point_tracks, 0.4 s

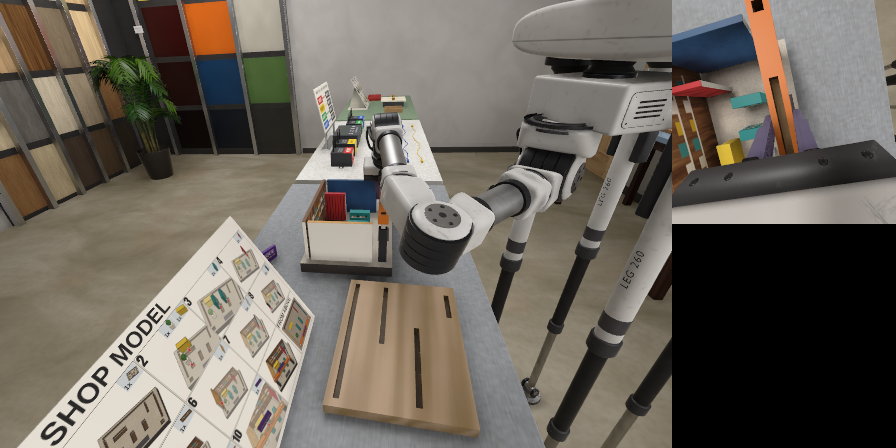R 140 -86 914, 10 63 77, 99 3 -15, 26. Base. Camera 549, -5 -87 -49
0: (384.1, 160.8, 0.822)
1: (375.4, 193.2, 0.918)
2: (391.3, 193.4, 0.911)
base: (0.000, 0.000, 0.000)

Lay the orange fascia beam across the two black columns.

0: (384.0, 164.7, 0.827)
1: (376.4, 196.5, 0.922)
2: (390.1, 196.7, 0.916)
